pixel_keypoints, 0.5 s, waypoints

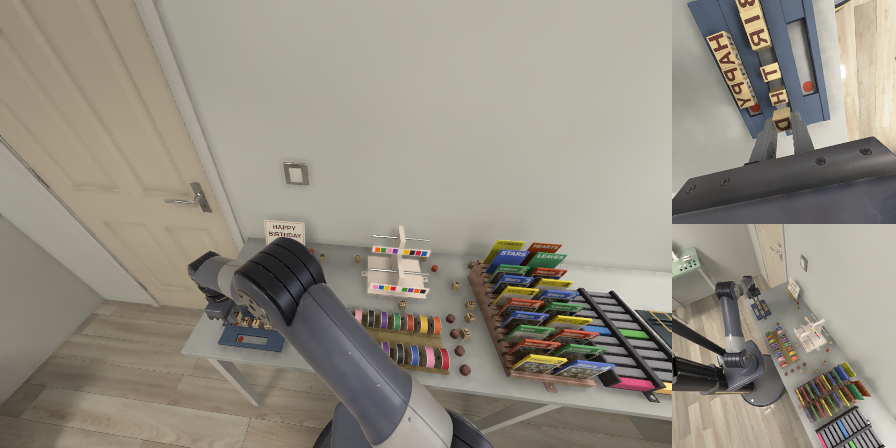R -311 280 691, 0 76 65, -11 64 -76, 21. Base. Camera 729, 0 -76 -65

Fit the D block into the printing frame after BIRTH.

R389609522403635509400644532 B500500500
